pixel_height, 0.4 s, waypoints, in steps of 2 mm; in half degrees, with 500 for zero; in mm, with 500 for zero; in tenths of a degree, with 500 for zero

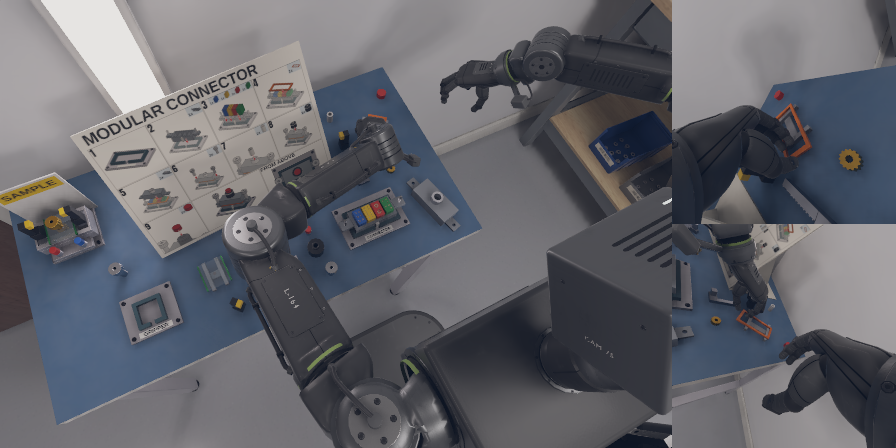R 298 734 559, 0 100 0, -92 0 40, 52, tips 13 7 104, 20 72 105, 5 72 105, -8 34 56, -18 33 51. L 115 829 506, -9 99 7, -9 6 -99, 15, tips 12 -25 105, 20 -53 106, 5 -53 105, -8 -34 54, -18 -33 50. Base. Camera 1711, 4 94 35, 100 -4 0

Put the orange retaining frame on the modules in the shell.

R459101488500501500499t500500500i500500500m500500500r500500500l501500499 L371140451500500500501t500500500i500500500m500500500r500500501l500499499 B500499501
